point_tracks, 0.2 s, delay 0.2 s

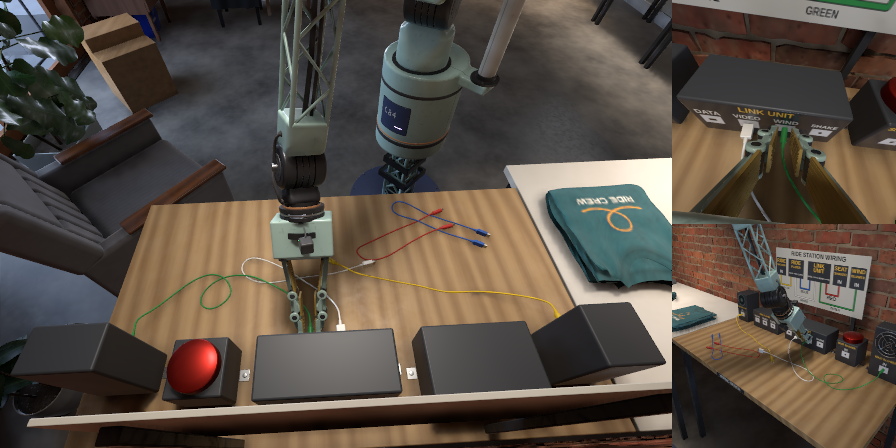R -58 215 702, 4 97 25, -100 4 -1, 23. Camera 770, -1 -58 -82
0: (305.2, 270.3, 0.671)
1: (318.5, 320.8, 0.702)
2: (298.8, 321.7, 0.702)

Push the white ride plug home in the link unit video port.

0: (312.2, 260.8, 0.657)
1: (327.6, 312.6, 0.688)
2: (303.2, 313.7, 0.688)
